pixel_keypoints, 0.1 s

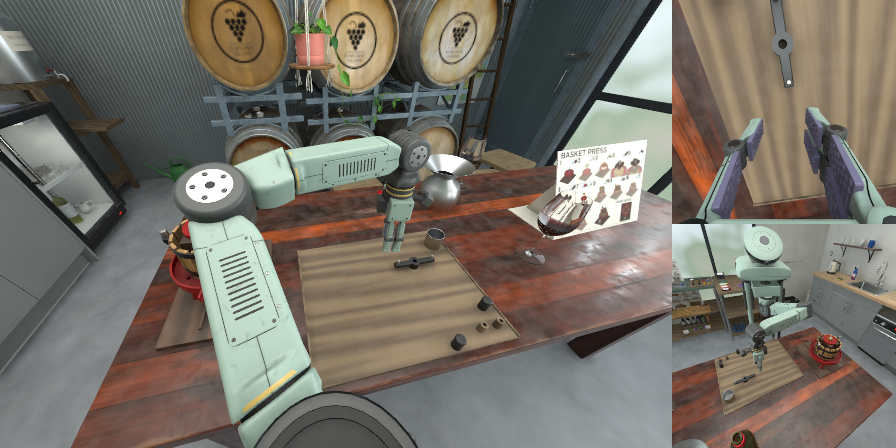R 145 40 613, 0 77 63, 3 63 -77, 46. Base. Head 0 40. Camera 554, 0 -77 -64

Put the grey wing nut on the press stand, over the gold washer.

R579475529565515525574539529 B500500500
